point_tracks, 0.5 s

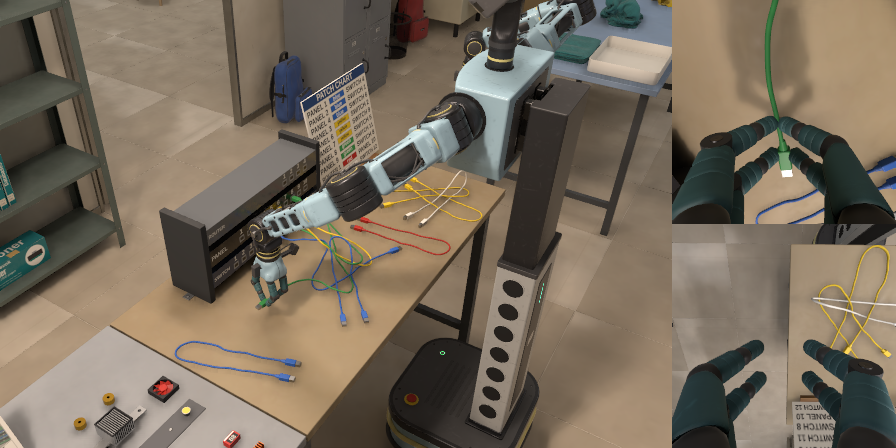R 425 -371 2179, 0 81 59, -53 50 -69, 37, tips 19 -27 131, 19 27 131, -19 27 131, -19 -27 131. L -165 185 1716, -1 81 59, 67 44 -60, 0, tips 18 2 130, 19 -13 130, -19 -11 130, -19 12 130. Base. Camera 1219, 0 -81 -59
0: (469.9, 74.4, 2.109)
1: (469.0, 105.7, 2.199)
2: (462.1, 112.5, 2.159)
3: (0.019, -0.027, 0.131)
4: (0.019, 0.027, 0.131)
5: (-0.019, 0.027, 0.131)
6: (-0.019, -0.027, 0.131)
10: (267.9, 258.8, 1.645)
11: (272.8, 297.3, 1.709)
12: (268.0, 293.3, 1.722)
13: (0.018, 0.002, 0.130)
14: (0.019, -0.013, 0.130)
15: (-0.019, -0.011, 0.130)
16: (-0.019, 0.012, 0.130)
base: (0.000, 0.000, 0.000)

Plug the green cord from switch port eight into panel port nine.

0: (470.0, 74.3, 2.109)
1: (469.0, 105.7, 2.199)
2: (462.0, 112.4, 2.160)
10: (294.6, 207.3, 1.705)
11: (296.1, 246.8, 1.768)
12: (296.3, 242.2, 1.784)
13: (0.019, -0.026, 0.108)
14: (0.019, 0.028, 0.098)
15: (-0.019, 0.031, 0.096)
16: (-0.019, -0.029, 0.098)
